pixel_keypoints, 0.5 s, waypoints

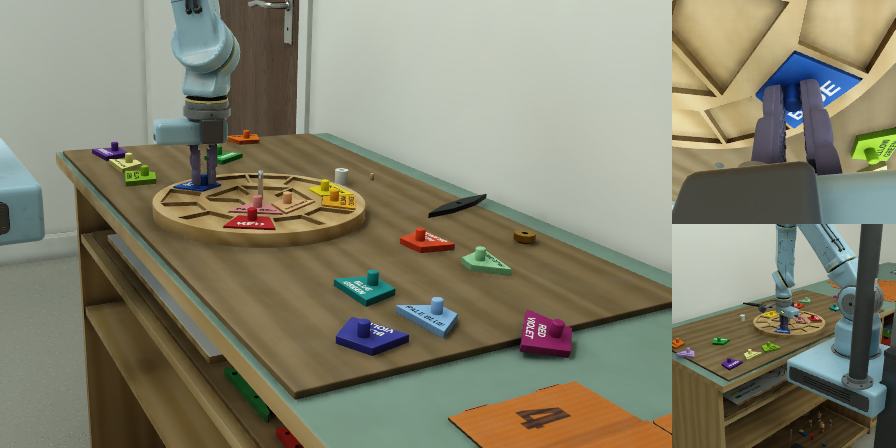R -197 -74 1233, -4 95 31, -94 7 -34, 11. Base. Camera 1126, 4 -95 -31

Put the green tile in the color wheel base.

R371311501386427502356428498
